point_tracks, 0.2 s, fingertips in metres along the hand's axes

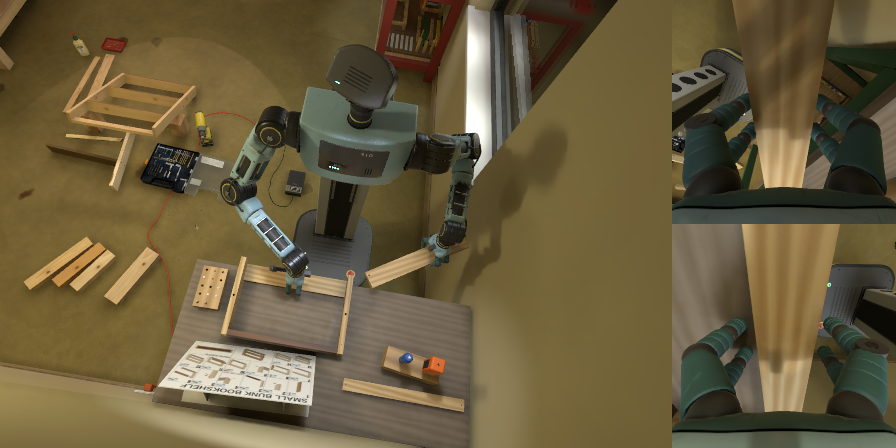R -150 214 1453, -9 42 90, 12 -90 42, 79, tips 19 -46 131, 19 49 132, -19 48 132, -19 -46 131. L 368 114 1486, -8 40 91, 40 85 -33, 56, tips 19 35 130, 19 -37 131, -19 -37 131, -19 36 131. Base. Camera 1441, 8 -40 -91
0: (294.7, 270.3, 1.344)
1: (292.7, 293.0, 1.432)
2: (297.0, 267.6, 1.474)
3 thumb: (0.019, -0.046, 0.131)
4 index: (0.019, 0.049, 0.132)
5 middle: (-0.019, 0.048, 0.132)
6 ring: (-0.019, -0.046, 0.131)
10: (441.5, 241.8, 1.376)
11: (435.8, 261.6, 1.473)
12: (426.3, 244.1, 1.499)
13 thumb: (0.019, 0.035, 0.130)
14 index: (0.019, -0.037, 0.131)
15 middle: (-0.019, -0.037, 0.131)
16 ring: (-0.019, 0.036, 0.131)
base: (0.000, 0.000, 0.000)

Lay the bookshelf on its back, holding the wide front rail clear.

0: (294.6, 270.3, 1.345)
1: (292.6, 293.6, 1.431)
2: (297.1, 267.0, 1.475)
3 thumb: (0.019, -0.050, 0.131)
4 index: (0.019, 0.050, 0.131)
5 middle: (-0.019, 0.050, 0.131)
6 ring: (-0.019, -0.050, 0.131)
10: (441.6, 241.7, 1.375)
11: (434.9, 259.9, 1.475)
12: (427.2, 245.7, 1.495)
13 thumb: (0.019, -0.009, 0.112)
14 index: (0.019, 0.025, 0.088)
15 middle: (-0.019, 0.025, 0.089)
16 ring: (-0.019, -0.026, 0.090)
